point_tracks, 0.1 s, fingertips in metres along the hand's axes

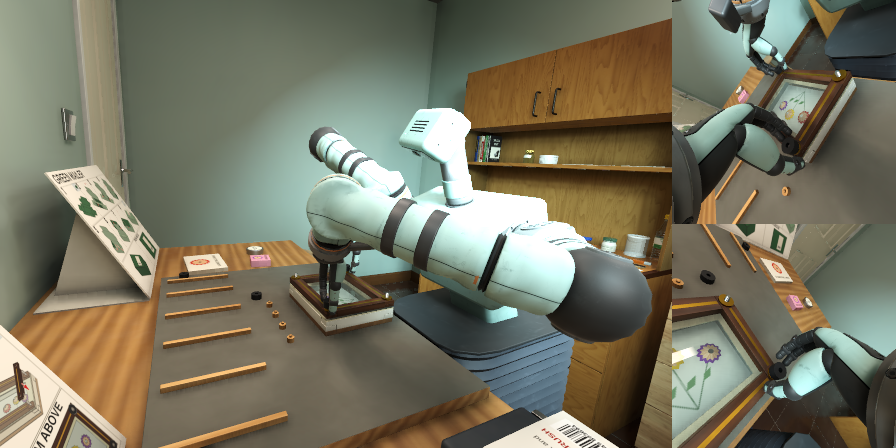R 21 95 752, -5 98 19, -68 -17 71, 34, tips 13 16 105, 20 62 105, 5 62 106. L -10 131 558, -4 98 18, 18 18 -97, 34, tips 13 -16 105, 20 -63 106, 5 -63 105. Base. Camera 1131, 5 -98 -19
0: (347.0, 212.6, 0.730)
1: (352.6, 267.5, 0.733)
2: (336.2, 261.5, 0.771)
3 thumb: (0.013, 0.016, 0.105)
4 index: (0.020, 0.062, 0.105)
5 middle: (0.005, 0.062, 0.106)
10: (331.9, 230.8, 0.537)
11: (332.0, 307.0, 0.532)
12: (326.7, 293.8, 0.585)
13 thumb: (0.013, -0.016, 0.105)
14 index: (0.020, -0.063, 0.106)
15 middle: (0.005, -0.063, 0.105)
base: (0.000, 0.000, 0.000)

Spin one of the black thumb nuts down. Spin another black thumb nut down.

0: (347.5, 212.6, 0.730)
1: (354.4, 267.1, 0.737)
2: (335.5, 261.8, 0.769)
5 middle: (0.005, 0.062, 0.105)
10: (332.6, 230.3, 0.538)
11: (334.8, 306.1, 0.535)
12: (324.4, 293.0, 0.585)
13 thumb: (0.013, -0.015, 0.105)
